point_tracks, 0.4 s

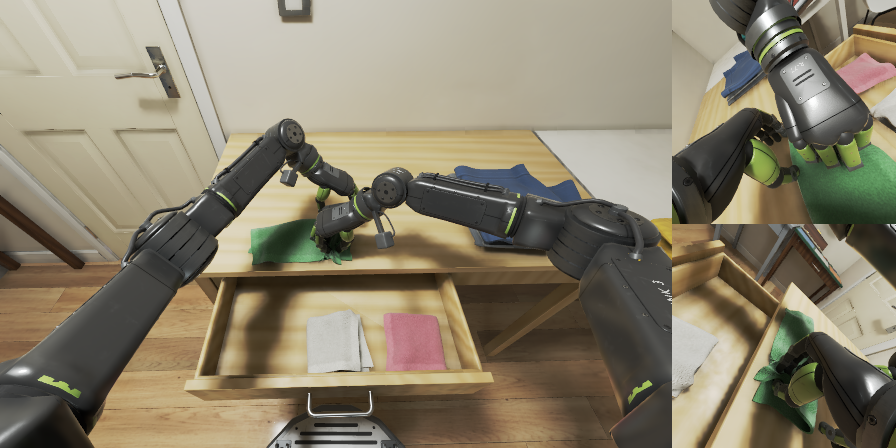R -10 56 651, -6 60 80, -100 -6 -3, 14, tips 16 29 123, 21 56 124, 4 61 125, -13 56 122, -27 58 110. L 6 -25 685, 3 71 71, -100 0 4, 48, tips 15 -15 124, 21 -79 125, 4 -78 125, -12 -79 122, -27 -81 110. Base. Head 0 49. Camera 1347, 0 -66 -75
0: (333.1, 215.1, 0.555)
1: (337.8, 247.4, 0.651)
2: (323.3, 246.6, 0.650)
3: (0.016, 0.029, 0.123)
4: (0.021, 0.056, 0.124)
5: (0.004, 0.061, 0.125)
6: (-0.013, 0.056, 0.122)
7: (-0.027, 0.058, 0.110)
10: (336.1, 172.4, 0.601)
11: (323.6, 213.0, 0.687)
12: (351.2, 212.9, 0.684)
13: (0.015, -0.015, 0.124)
14: (0.021, -0.079, 0.125)
15: (0.004, -0.078, 0.125)
16: (-0.012, -0.079, 0.122)
17: (-0.027, -0.081, 0.110)
base: (0.000, 0.000, 0.000)
head: (0.001, 0.852)

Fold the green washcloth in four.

0: (332.9, 214.7, 0.553)
1: (338.1, 247.2, 0.649)
2: (322.7, 246.4, 0.648)
3: (0.015, 0.028, 0.124)
4: (0.021, 0.057, 0.124)
5: (0.004, 0.060, 0.125)
6: (-0.013, 0.053, 0.122)
7: (-0.027, 0.055, 0.109)
10: (336.2, 172.3, 0.601)
11: (323.7, 212.9, 0.687)
12: (351.3, 212.8, 0.684)
15: (0.004, -0.079, 0.125)
16: (-0.013, -0.078, 0.122)
17: (-0.028, -0.081, 0.110)
head: (0.000, 0.852)
